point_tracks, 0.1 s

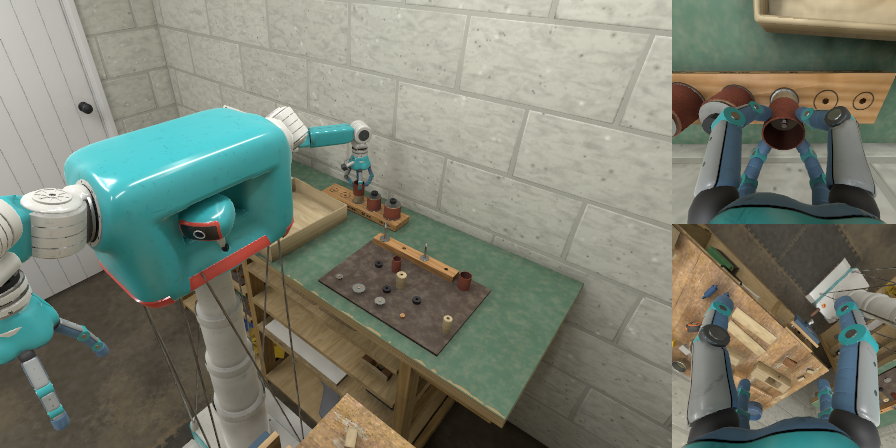R -366 195 506, -4 86 51, 68 -35 64, 126, tips 0 -73 123, 72 0 123, 0 72 123, -72 0 123. L 90 -156 1599, 1 82 57, -100 3 -3, 38, tips 0 25 122, 26 0 122, 0 -26 122, -25 0 123. Base. Camera 901, -1 -82 -58
0: (1.7, 307.9, 0.444)
1: (-36.4, 420.3, 0.459)
2: (100.3, 348.3, 0.553)
3: (0.000, -0.073, 0.123)
4: (0.072, 0.000, 0.123)
5: (0.000, 0.072, 0.123)
6: (-0.072, 0.000, 0.123)
10: (358.7, 154.7, 1.530)
11: (350.6, 183.1, 1.598)
12: (365.4, 182.6, 1.599)
13: (0.000, 0.025, 0.122)
14: (0.026, 0.000, 0.122)
15: (0.000, -0.026, 0.122)
16: (-0.025, 0.000, 0.123)
base: (0.000, 0.000, 0.000)

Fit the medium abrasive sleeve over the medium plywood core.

0: (2.7, 307.5, 0.445)
1: (-35.5, 419.7, 0.459)
2: (101.0, 347.9, 0.553)
10: (358.4, 160.8, 1.544)
11: (352.3, 188.6, 1.612)
12: (363.2, 188.3, 1.614)
13: (0.000, 0.013, 0.117)
14: (0.006, 0.000, 0.114)
15: (0.000, -0.006, 0.114)
16: (-0.005, 0.000, 0.114)
